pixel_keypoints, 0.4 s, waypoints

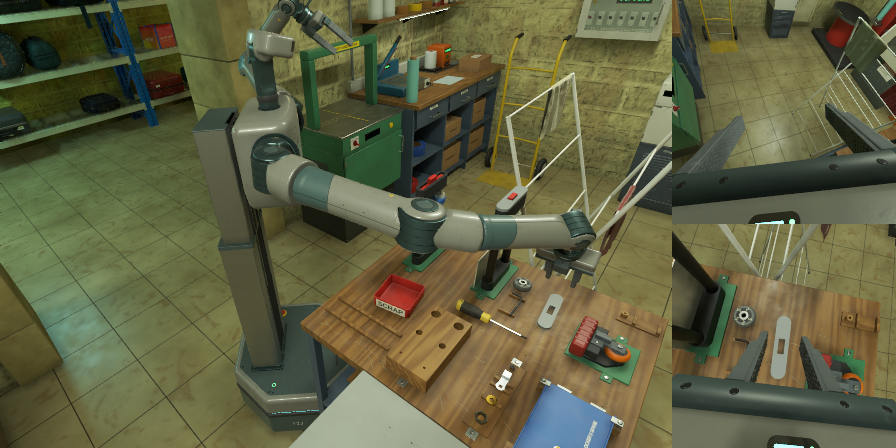R 613 146 1053, 36 51 78, 77 32 -56, 51. L 22 -722 1578, 77 42 48, 47 14 -87, 128. Base. Camera 1709, -7 -83 -56

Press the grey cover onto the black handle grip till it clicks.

R720580538704597534731612534 L481206500513227500496241500 B500500500
